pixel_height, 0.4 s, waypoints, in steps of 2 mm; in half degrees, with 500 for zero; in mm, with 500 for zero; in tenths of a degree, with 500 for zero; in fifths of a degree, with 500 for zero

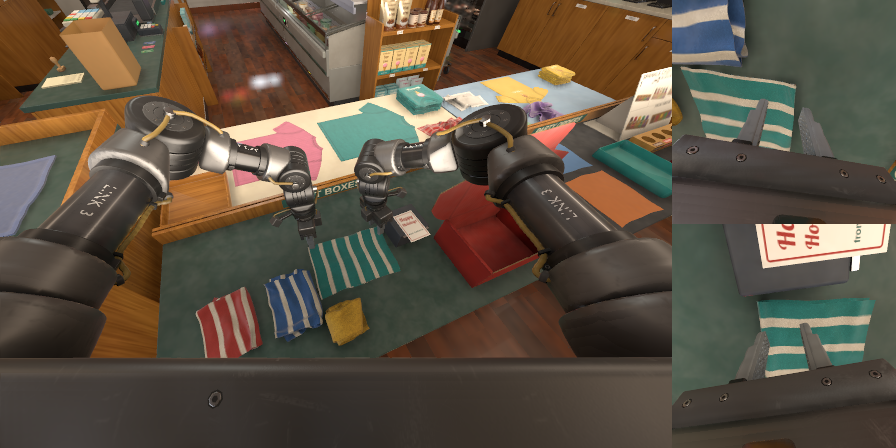R 139 632 442, 16 99 0, 49 -8 -87, 40. L -82 633 390, 7 99 -9, -17 10 98, 40. Base. Head 0 54. Camera 1506, 0 81 58, 100 0 0

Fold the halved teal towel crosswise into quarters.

R374244445499445505500 L314233445510556503500 B500500500 E500500
